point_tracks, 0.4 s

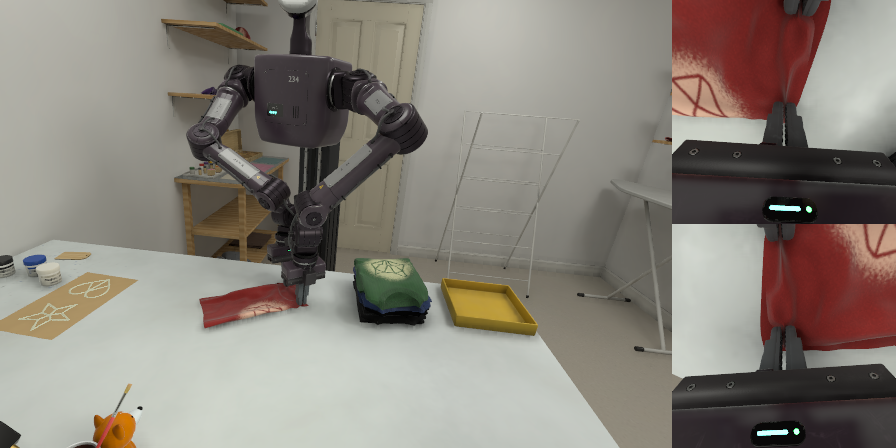R -146 176 1049, 0 98 21, -86 11 -50, 4. L -97 212 963, -11 91 41, 86 -12 49, 3. Base. Camera 548, 7 -94 -34
0: (286.0, 242.7, 1.024)
1: (291.0, 279.9, 1.055)
2: (283.7, 281.4, 1.043)
10: (303.5, 261.8, 0.914)
11: (304.0, 297.7, 0.968)
12: (296.7, 299.5, 0.957)
base: (0.000, 0.000, 0.000)

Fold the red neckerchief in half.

0: (284.7, 243.5, 1.023)
1: (289.0, 280.8, 1.053)
2: (282.9, 282.1, 1.043)
10: (302.6, 262.4, 0.912)
11: (303.5, 298.2, 0.967)
12: (295.3, 300.3, 0.955)
